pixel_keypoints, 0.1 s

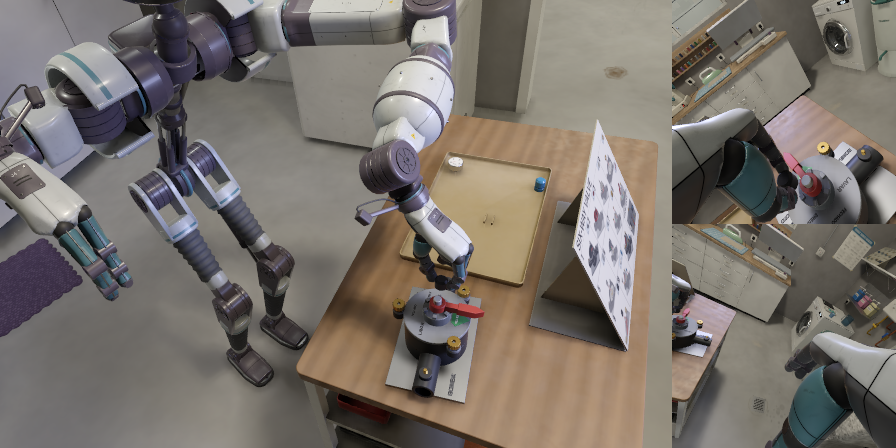R -346 49 733, 12 71 69, 76 38 -52, 119, tips 21 -14 152, 30 130 154, 6 130 155. L 206 106 1014, 12 70 70, -83 -32 46, 9, tips 22 -37 153, 23 -78 154, 9 -56 78. Base. Camera 1795, -12 -71 -69

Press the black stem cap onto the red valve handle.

R212454500231520500281581500 L601523485595585483604591487t502484496i502516495m500500500 B500500500
